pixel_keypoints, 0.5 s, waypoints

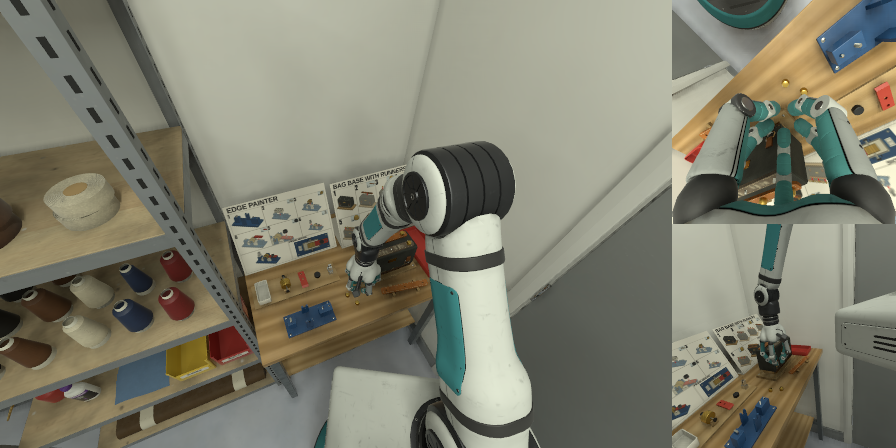R 85 203 901, 0 66 75, -33 -71 62, 26, tips 0 -21 146, 20 -7 146, 13 17 147, -12 17 146, -20 -7 147. Base. Camera 953, 0 -67 -75

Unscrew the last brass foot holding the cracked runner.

R538532477531575475537555481t500499500i500500500m500500500r500501500l499500500 B500500500
